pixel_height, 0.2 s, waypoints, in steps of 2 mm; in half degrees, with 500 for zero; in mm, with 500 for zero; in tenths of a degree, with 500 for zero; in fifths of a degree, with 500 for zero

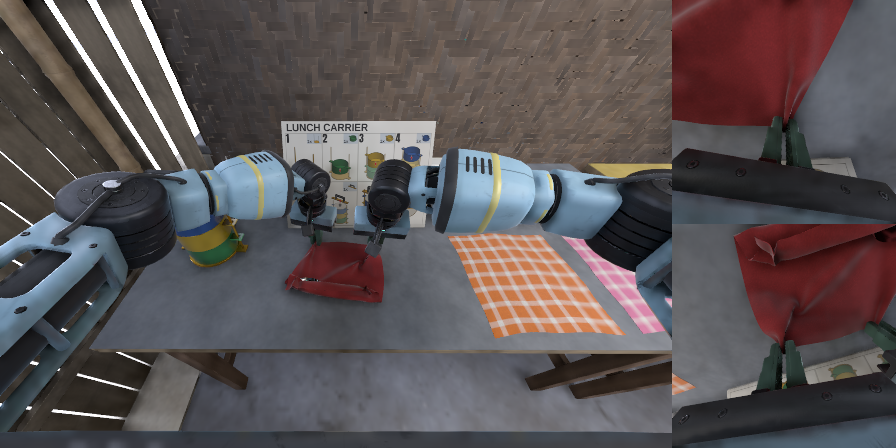R 95 434 355, 0 98 21, -99 -2 10, 7. L -57 492 415, 1 100 1, -96 0 27, 7. Base. Head 0 46. Camera 1305, 0 72 70, 100 0 0

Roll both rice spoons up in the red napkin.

R373243436500500500499 L315239409502499500499
